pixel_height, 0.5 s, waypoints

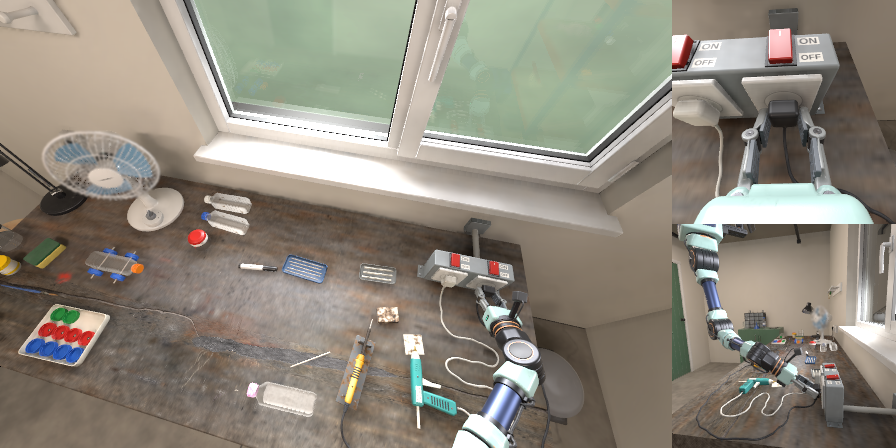R 457 767 235, 19 55 82, 97 1 -23, 35. Base. Camera 845, 0 84 54, 100 0 0

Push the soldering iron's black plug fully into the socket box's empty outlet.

R487286083500500501491 B500500500
